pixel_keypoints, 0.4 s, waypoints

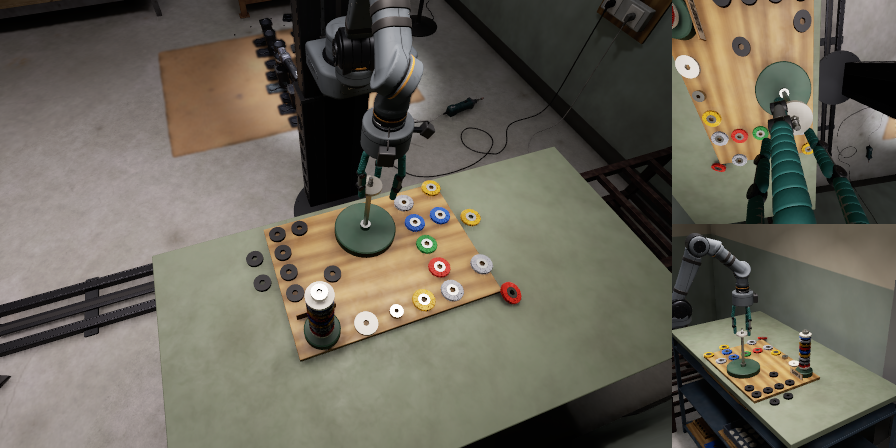R 98 -88 887, -1 55 83, -83 -47 30, 68. Base. Camera 914, 0 -56 -83

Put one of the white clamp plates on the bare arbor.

R555443584550491595525463570
